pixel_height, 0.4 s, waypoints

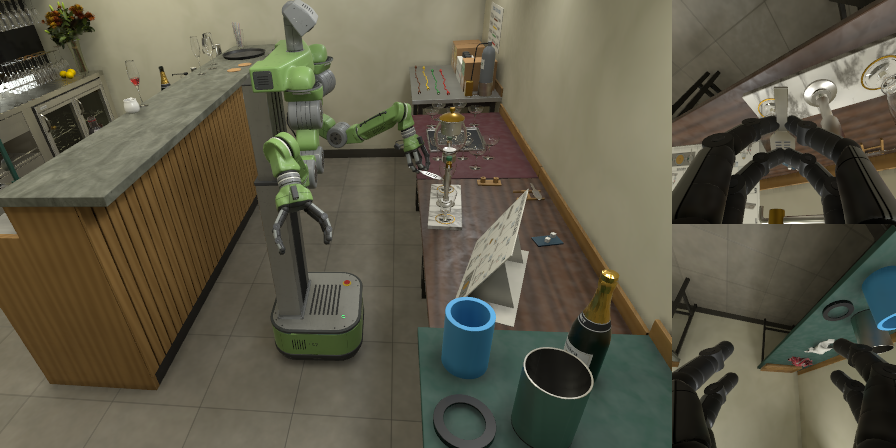R -121 608 888, 20 71 -68, 96 0 29, 99, tips 19 -58 147, 18 58 147, -18 58 147, -18 -58 147. L 309 810 1686, 34 90 -26, 61 0 79, 3, tips 19 7 146, 18 -12 146, -18 -4 145, -18 6 145. Base. Camera 1022, -4 53 85, 100 7 0

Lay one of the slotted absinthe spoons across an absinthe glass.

R304242414500500500501t500500500i500500500m500500500r500500500 L428178197500461500497t499475485i499536477m500531478r500469480 B500500500
